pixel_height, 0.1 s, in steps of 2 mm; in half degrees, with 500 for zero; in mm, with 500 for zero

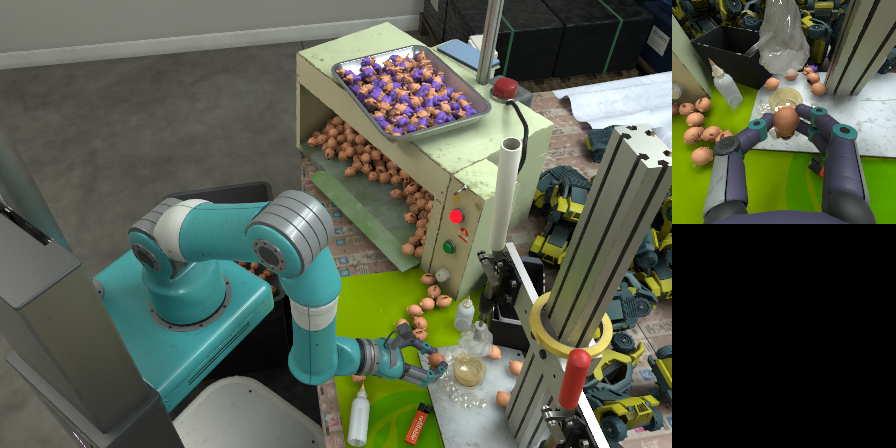R 145 865 529, 88 42 21, 23 0 -97, 18, tips 0 -16 122, 10 18 123, -10 17 123. Camera 1710, -2 71 71, 100 3 0

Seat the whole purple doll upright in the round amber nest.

R433358423500500500485t500508498i500494498m500493498
